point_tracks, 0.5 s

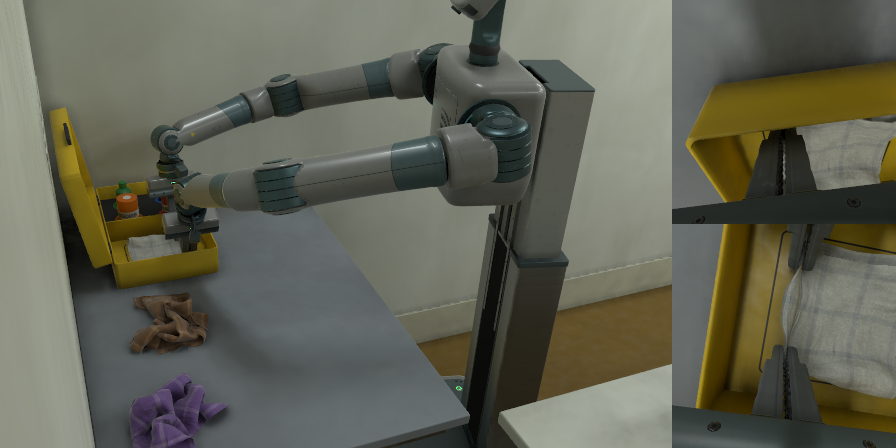R -420 30 1979, 4 95 32, -92 17 -37, 3. L -377 83 1887, -20 61 76, -92 15 -36, 4. Base. Camera 1045, 4 -87 -49
0: (172.5, 191.0, 1.940)
1: (182.0, 233.4, 1.983)
2: (173.3, 235.0, 1.975)
10: (189.1, 227.0, 1.795)
11: (182.1, 256.6, 1.882)
12: (191.5, 255.0, 1.891)
base: (0.000, 0.000, 0.000)

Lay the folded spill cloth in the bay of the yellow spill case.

0: (176.9, 191.0, 1.945)
1: (186.3, 233.2, 1.988)
2: (177.6, 234.7, 1.980)
10: (194.3, 227.5, 1.801)
11: (187.5, 257.1, 1.888)
12: (196.6, 255.5, 1.897)
